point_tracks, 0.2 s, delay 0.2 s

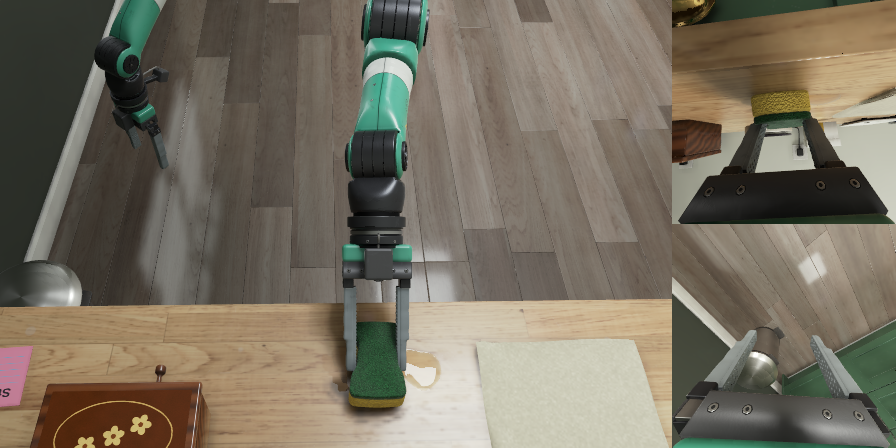R -395 -152 1304, 0 61 79, 76 51 -39, 80. L 48 162 734, 0 100 -2, 100 0 1, 47. Camera 1612, 1 -61 -79
0: (134.0, 108.4, 1.209)
1: (133.4, 140.4, 1.323)
2: (163.9, 162.5, 1.284)
10: (375.3, 258.5, 0.736)
11: (403.3, 359.2, 0.735)
12: (346.8, 359.1, 0.734)

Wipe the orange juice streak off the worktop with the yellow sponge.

0: (134.4, 108.3, 1.209)
1: (133.7, 140.2, 1.324)
2: (164.2, 162.3, 1.285)
10: (428.0, 257.8, 0.737)
11: (455.8, 358.2, 0.736)
12: (400.6, 358.3, 0.736)
